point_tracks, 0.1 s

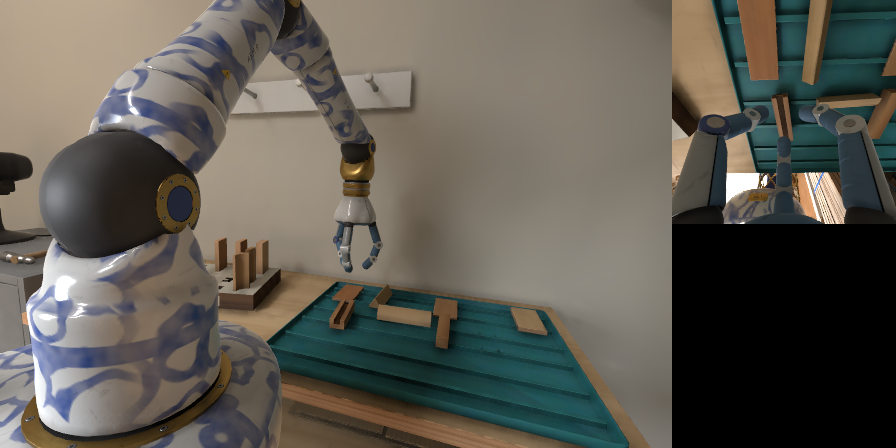R 39 86 744, -3 99 14, 62 13 -77, 41, tips 0 -28 147, 25 14 147, -25 14 146. Base. Camera 314, 3 -99 -15
0: (354.5, 208.1, 0.728)
1: (343.5, 258.9, 0.768)
2: (361.6, 264.9, 0.721)
3: (0.000, -0.028, 0.147)
4: (0.025, 0.014, 0.147)
5: (-0.025, 0.014, 0.146)
base: (0.000, 0.000, 0.000)

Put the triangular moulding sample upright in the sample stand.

0: (373.9, 223.8, 0.739)
1: (362.5, 272.8, 0.781)
2: (380.9, 279.8, 0.733)
